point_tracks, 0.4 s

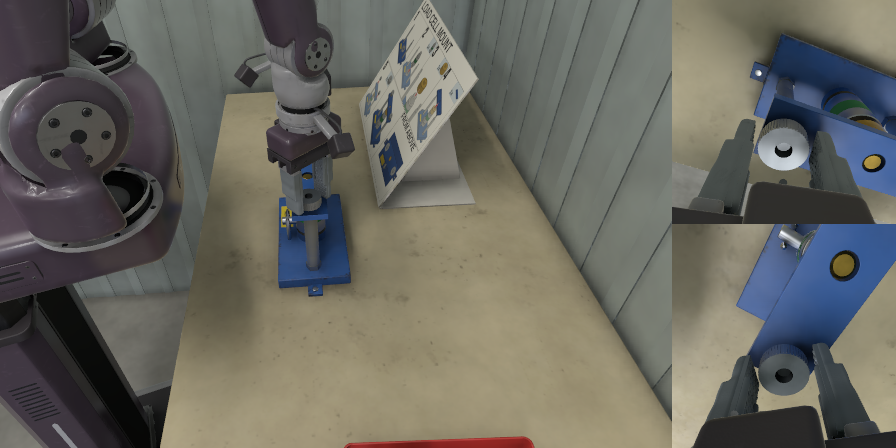R -40 -42 720, 1 75 66, 71 -47 52, 44. L -53 -150 841, 2 74 67, 25 65 -72, 44. Base. Camera 618, -2 -75 -67
0: (303.2, 122.8, 0.640)
1: (291.2, 204.5, 0.703)
2: (323.5, 185.3, 0.737)
10: (299.3, 69.9, 0.761)
11: (307.9, 145.9, 0.818)
12: (300.4, 126.7, 0.864)
base: (0.000, 0.000, 0.000)

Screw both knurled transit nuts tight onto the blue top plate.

0: (302.6, 122.9, 0.640)
1: (304.5, 199.7, 0.711)
2: (310.1, 189.9, 0.728)
10: (298.8, 69.6, 0.761)
11: (308.3, 138.7, 0.834)
12: (299.3, 133.4, 0.848)
